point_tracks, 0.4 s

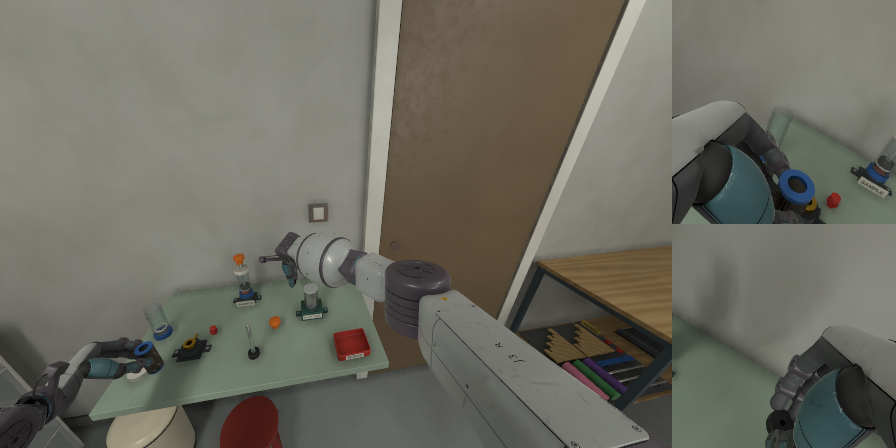R -184 234 941, 1 91 42, -13 -42 90, 19, tips 22 37 153, 34 77 154, 9 76 154. L -504 342 581, 47 32 82, 79 27 -55, 28, tips 21 -31 154, 30 -82 154, 6 -78 154. Camera 708, 0 -91 -42
0: (288.4, 254.5, 0.890)
1: (290.9, 281.7, 0.923)
2: (291.3, 275.7, 0.959)
3: (0.022, 0.037, 0.153)
4: (0.034, 0.077, 0.154)
5: (0.009, 0.076, 0.154)
10: (74.7, 364.0, 0.482)
11: (143.6, 360.4, 0.568)
12: (137.9, 349.4, 0.594)
13: (0.021, -0.031, 0.154)
14: (0.030, -0.082, 0.154)
15: (0.006, -0.078, 0.154)

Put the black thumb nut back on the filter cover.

0: (287.2, 241.1, 0.866)
1: (290.8, 268.5, 0.906)
2: (289.2, 265.3, 0.926)
3: (0.022, 0.049, 0.150)
4: (0.033, 0.072, 0.152)
5: (0.009, 0.070, 0.152)
10: (74.7, 364.0, 0.483)
11: (142.6, 358.6, 0.572)
12: (138.8, 351.1, 0.590)
13: (0.023, -0.046, 0.150)
14: (0.030, -0.072, 0.151)
15: (0.006, -0.072, 0.152)
